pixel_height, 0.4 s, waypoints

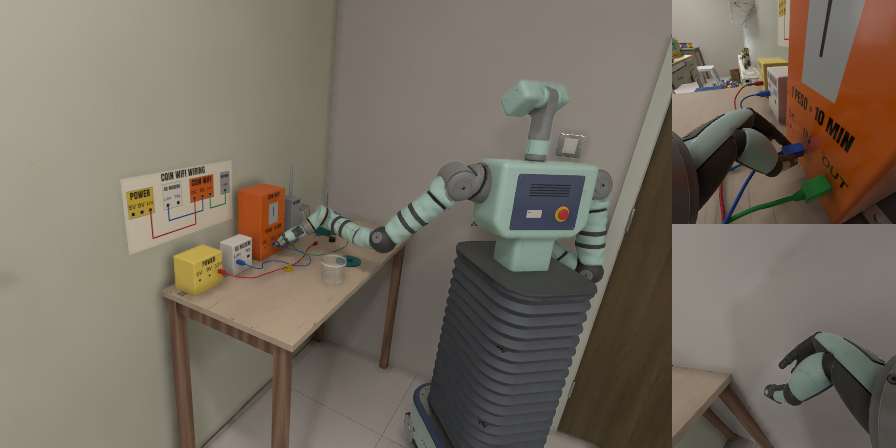R 626 499 1540, -76 50 42, 48 0 88, 17, tips 13 19 104, 13 60 105, 5 37 63. L -180 585 1378, -63 70 33, 47 0 88, 3, tips 11 -30 103, 13 -52 105, 6 -38 53. Base. Camera 641, 2 33 94, 100 -7 0

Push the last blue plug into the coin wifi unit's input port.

R474222141500500500499t500500500i500500500m500500500 L278244054500501500505t500504500i500497500m500500501 B500500500
